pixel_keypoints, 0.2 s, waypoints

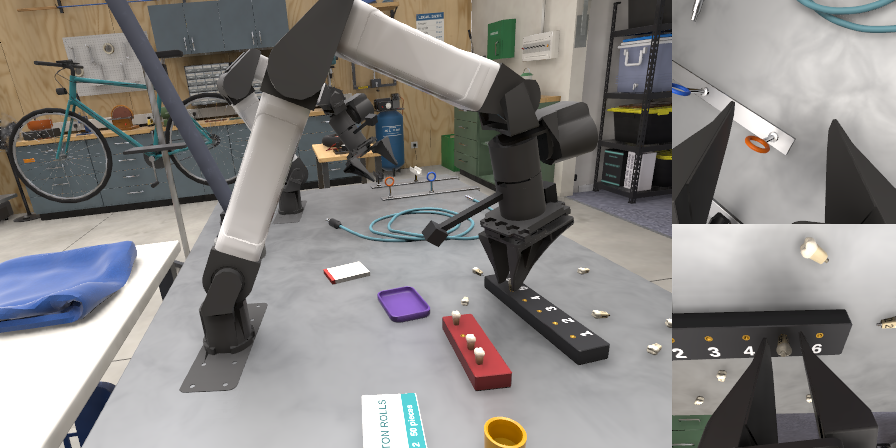R 244 78 590, 31 86 40, -39 -26 88, 24. L 125 -143 1098, 59 81 2, -79 58 -21, 75. Camera 326, -9 -94 -32

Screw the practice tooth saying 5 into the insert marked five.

R676474468690584515656579479 L519363500
